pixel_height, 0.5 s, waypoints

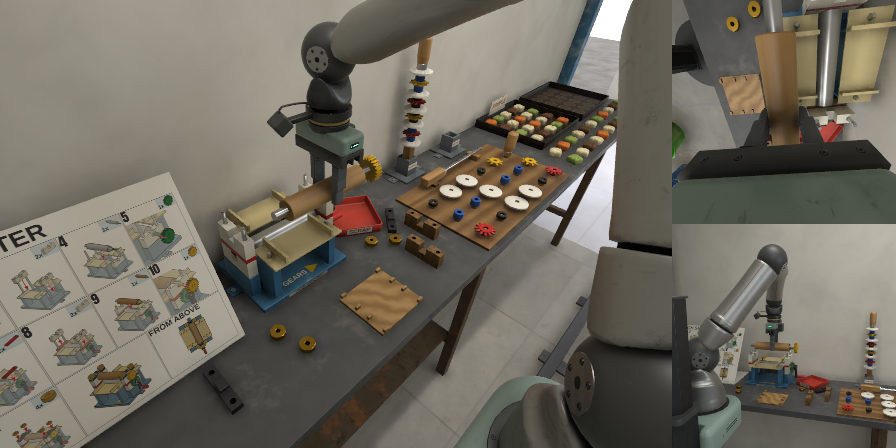R -6 362 550, 0 100 0, -69 0 72, 37. Base. Camera 569, 1 62 78, 100 -2 0

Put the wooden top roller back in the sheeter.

R279177208501500500463 B500500500
